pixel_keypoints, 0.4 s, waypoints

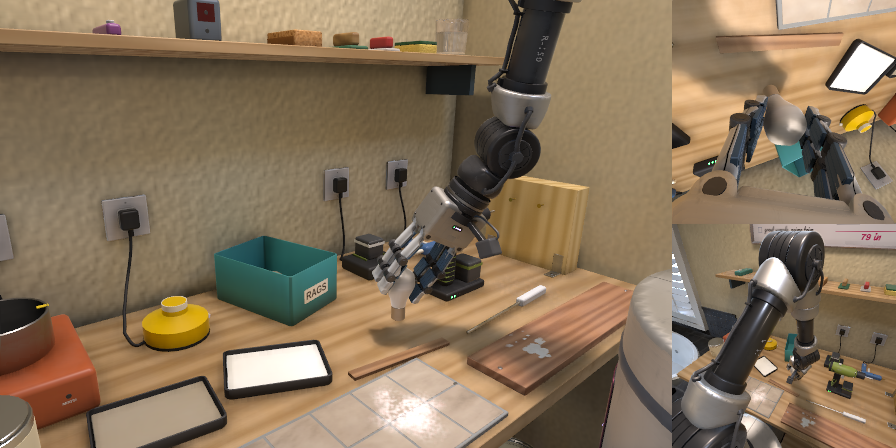R 103 89 752, -51 76 41, -83 -31 -46, 50. Camera 404, 0 -96 -29

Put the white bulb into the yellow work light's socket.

R521463479496563472462549464
